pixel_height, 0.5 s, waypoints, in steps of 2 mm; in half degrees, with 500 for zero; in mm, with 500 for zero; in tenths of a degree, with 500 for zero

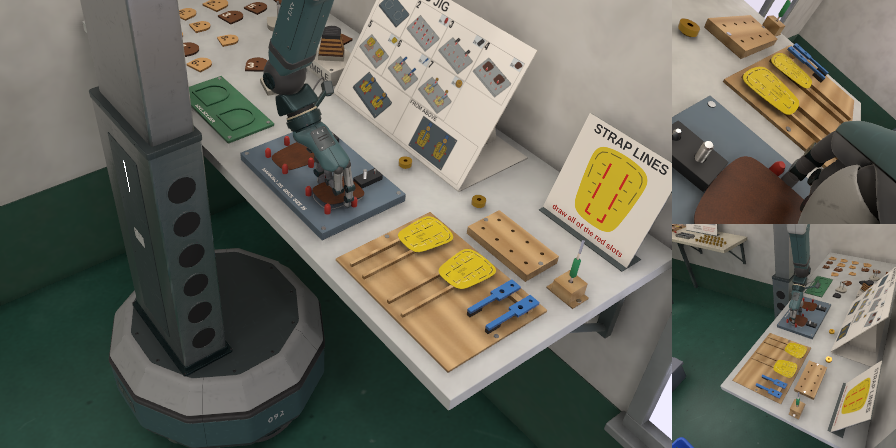R 12 969 1157, 6 100 3, 59 -1 -81, 46, tips 15 5 124, 15 87 125, 6 44 72. Base. Camera 1823, 1 67 74, 100 -2 0

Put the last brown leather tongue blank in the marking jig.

R333189427500500500507t500495500i500505500m500500500 B500500500
